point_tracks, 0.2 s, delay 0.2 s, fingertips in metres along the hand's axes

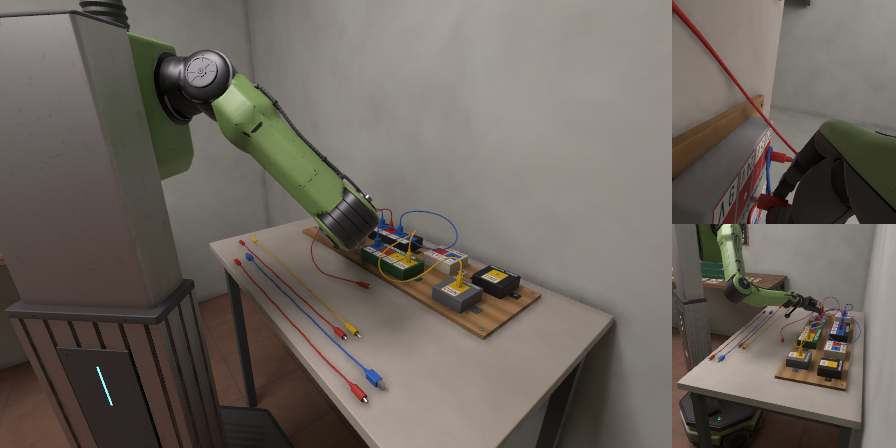R 27 -10 1072, 53 14 83, -79 -29 55, 2, tips 16 35 125, 18 58 126, 6 45 62, -10 40 57. Base. Camera 1258, -2 -93 -36
0: (323.1, 214.1, 0.972)
1: (345.5, 220.9, 1.066)
2: (340.5, 219.1, 1.078)
3 thumb: (0.016, 0.035, 0.125)
4 index: (0.018, 0.058, 0.126)
5 middle: (0.006, 0.045, 0.062)
6 ring: (-0.010, 0.040, 0.057)
base: (0.000, 0.000, 0.000)

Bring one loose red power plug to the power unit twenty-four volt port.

0: (322.6, 216.3, 0.975)
1: (345.2, 222.9, 1.069)
2: (340.6, 221.2, 1.080)
3 thumb: (0.019, 0.052, 0.119)
4 index: (0.019, 0.041, 0.119)
6 ring: (-0.010, 0.039, 0.057)
